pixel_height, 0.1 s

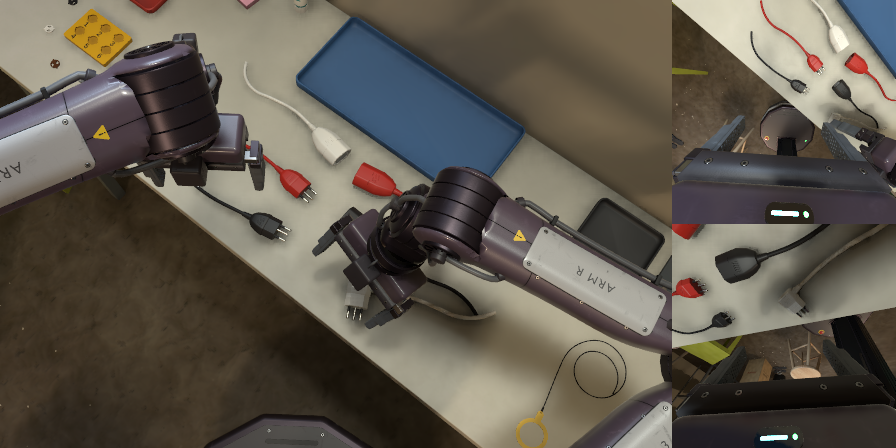R 18 862 220, -40 91 -10, 59 17 -79, 110. L -152 729 318, 0 100 0, 100 0 -4, 110. Camera 977, 0 94 33, 100 0 0

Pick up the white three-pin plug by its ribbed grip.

R343286109511473489500 L208176250500500500500
